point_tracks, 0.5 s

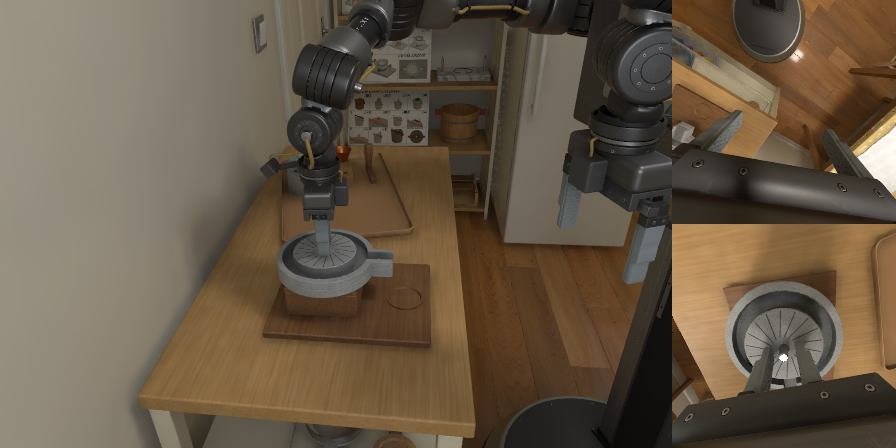R -20 31 893, 5 86 50, 6 -50 86, 30. L 304 21 601, 5 86 50, 22 48 -85, 110. Camera 605, -5 -86 -51
0: (318.6, 177.6, 0.833)
1: (322.1, 249.0, 0.871)
2: (324.3, 233.4, 0.915)
10: (620.2, 144.3, 0.541)
11: (637.1, 273.2, 0.546)
12: (563.9, 215.2, 0.657)

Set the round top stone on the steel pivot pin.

0: (316.2, 148.7, 0.834)
1: (318.7, 227.4, 0.855)
2: (322.9, 201.7, 0.933)
10: (620.2, 144.4, 0.541)
11: (637.0, 273.4, 0.546)
12: (563.9, 215.3, 0.657)
